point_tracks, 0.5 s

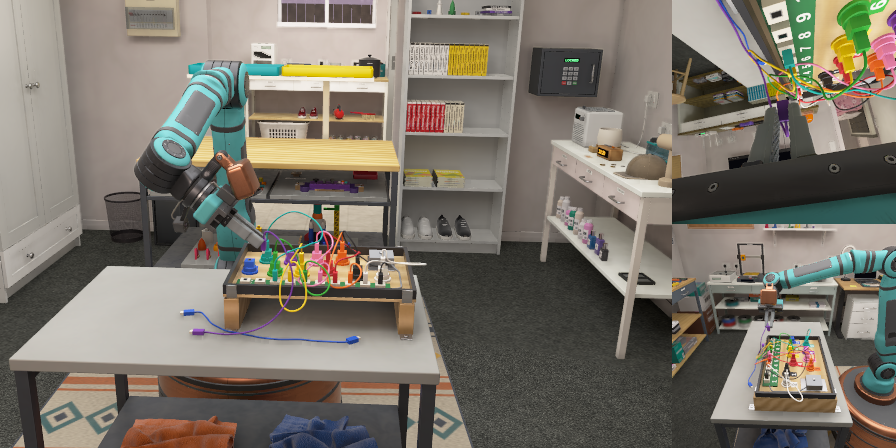R -151 29 1232, 77 62 13, 7 -28 96, 12. Camera 568, 2 -96 -29
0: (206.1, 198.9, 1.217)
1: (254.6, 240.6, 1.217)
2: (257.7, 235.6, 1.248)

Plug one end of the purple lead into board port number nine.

0: (206.8, 224.3, 1.240)
1: (256.5, 262.4, 1.248)
2: (258.0, 258.8, 1.268)
